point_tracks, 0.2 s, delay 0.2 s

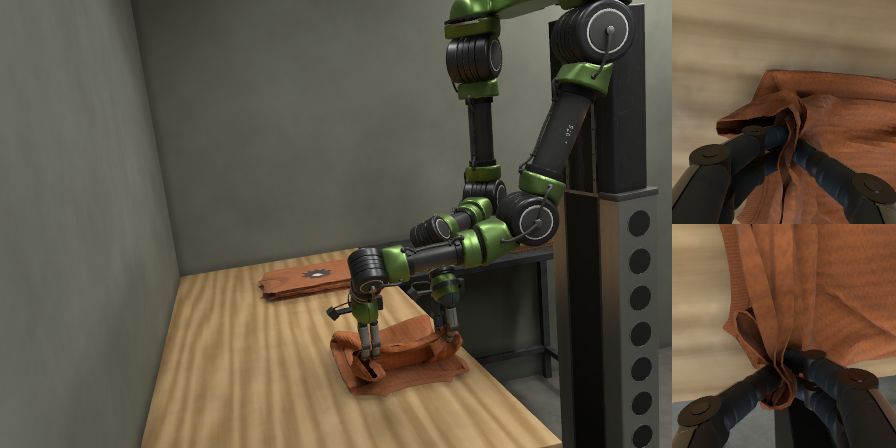R 259 258 1374, 10 95 28, -21 -26 94, 0, tips 0 -8 146, 12 5 147, -12 5 147. L 73 291 1332, 10 96 28, -19 -26 95, 0, tips 0 12 146, 12 -4 146, -12 -4 148. Base. Camera 646, -12 -97 -20
0: (443.4, 285.9, 1.340)
1: (447.6, 335.3, 1.365)
2: (444.2, 331.6, 1.384)
3: (0.000, -0.008, 0.146)
4: (0.012, 0.005, 0.147)
5: (-0.012, 0.005, 0.147)
10: (362.8, 303.0, 1.298)
11: (366.4, 349.6, 1.341)
12: (368.5, 353.7, 1.322)
13: (0.000, 0.012, 0.146)
14: (0.012, -0.004, 0.146)
15: (-0.012, -0.004, 0.148)
base: (0.000, 0.000, 0.000)

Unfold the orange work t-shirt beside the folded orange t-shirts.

0: (437.1, 257.2, 1.359)
1: (441.3, 306.4, 1.384)
2: (438.1, 303.1, 1.402)
3: (0.000, 0.027, 0.122)
4: (0.012, -0.022, 0.130)
5: (-0.012, -0.024, 0.129)
10: (354.3, 272.3, 1.324)
11: (358.0, 319.0, 1.367)
12: (360.1, 322.6, 1.348)
13: (0.000, -0.024, 0.122)
14: (0.012, 0.022, 0.130)
15: (-0.012, 0.026, 0.129)
